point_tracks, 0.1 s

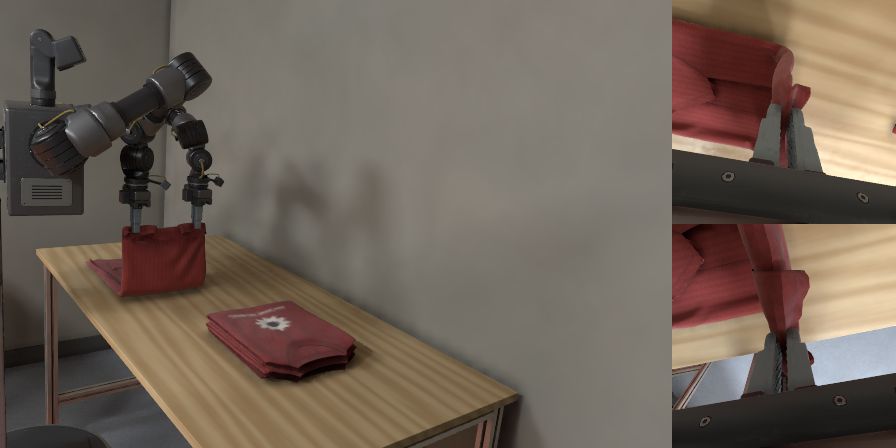R -596 12 1713, -10 97 21, 61 23 -76, 8. L -443 1 1833, -9 97 22, 62 23 -75, 9. Base. Camera 665, 10 -97 -22
0: (135.4, 187.1, 1.688)
1: (132.7, 225.9, 1.724)
2: (136.0, 228.1, 1.703)
10: (196.9, 186.0, 1.807)
11: (197.3, 224.2, 1.822)
12: (193.4, 222.2, 1.844)
base: (0.000, 0.000, 0.000)

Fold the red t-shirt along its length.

0: (133.9, 179.7, 1.698)
1: (131.2, 218.4, 1.734)
2: (134.3, 220.4, 1.714)
10: (195.5, 179.0, 1.818)
11: (195.8, 217.1, 1.834)
12: (192.1, 215.2, 1.854)
base: (0.000, 0.000, 0.001)
